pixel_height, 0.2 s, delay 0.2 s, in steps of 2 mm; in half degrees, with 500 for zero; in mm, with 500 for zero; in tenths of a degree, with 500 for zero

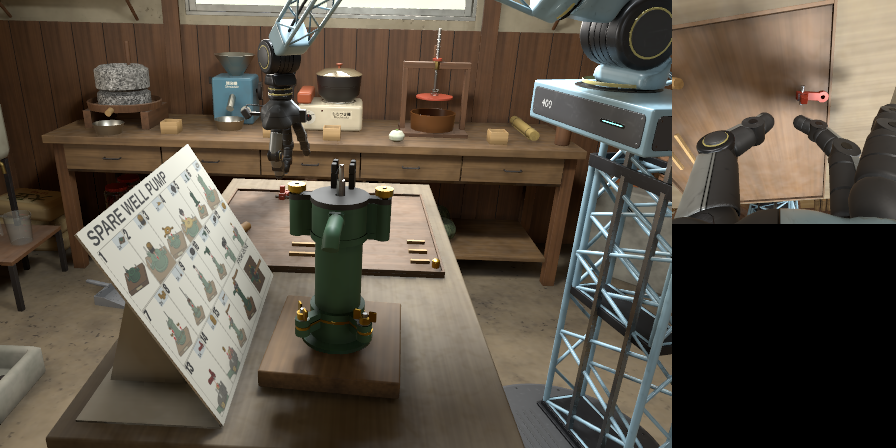R -130 405 1388, 2 100 -1, 22 0 98, 25, tips 0 -26 176, 30 122 159, 0 23 178, -30 124 157. Base. Camera 1392, 1 37 93, 100 -2 0

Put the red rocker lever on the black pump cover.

R281173479501499501501t500500500i500503498m500500500r500500500 B500500500
